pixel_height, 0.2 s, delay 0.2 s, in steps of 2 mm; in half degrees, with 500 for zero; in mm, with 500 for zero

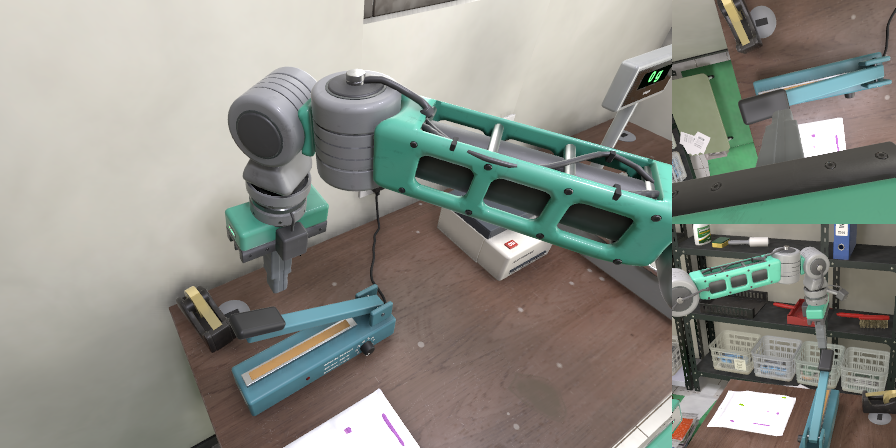R -79 456 364, -11 99 5, 84 6 54, 0. Camera 1503, 0 69 72, 100 -1 0

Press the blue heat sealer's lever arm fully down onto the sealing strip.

R260293510501500502501
